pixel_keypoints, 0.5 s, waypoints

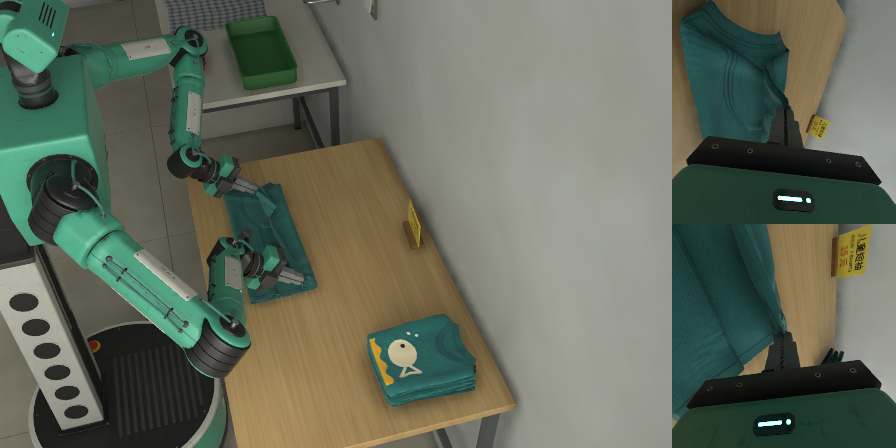R -96 135 1876, 78 29 56, 58 -68 -45, 3. L -230 -99 2053, 76 29 58, 59 -68 -43, 2. Base. Camera 1438, -3 -72 -69

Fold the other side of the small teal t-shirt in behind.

R421561500459583499462577501 L369441510411452506405464508 B500500500
